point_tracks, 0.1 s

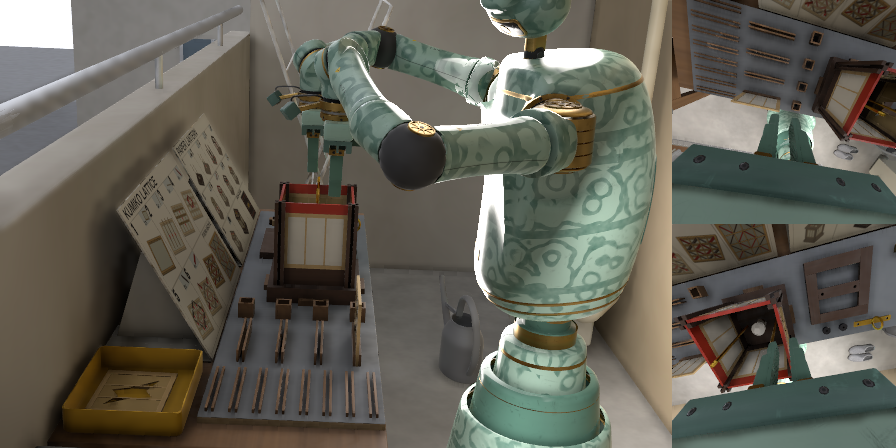R -48 -122 1683, -4 95 31, 0 -31 95, 16. L -2 -63 1401, -6 95 31, 0 -31 95, 16. Base. Camera 1415, 4 -95 -31
0: (313.6, 106.3, 1.646)
1: (311.5, 166.0, 1.666)
2: (311.9, 161.8, 1.700)
10: (337.9, 117.7, 1.364)
11: (333.9, 183.9, 1.418)
12: (333.9, 189.4, 1.384)
base: (0.000, 0.000, 0.000)

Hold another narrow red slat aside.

0: (311.2, 116.7, 1.652)
1: (309.4, 176.1, 1.672)
2: (309.8, 171.7, 1.706)
10: (337.8, 117.8, 1.364)
11: (333.8, 183.9, 1.418)
12: (333.8, 189.4, 1.384)
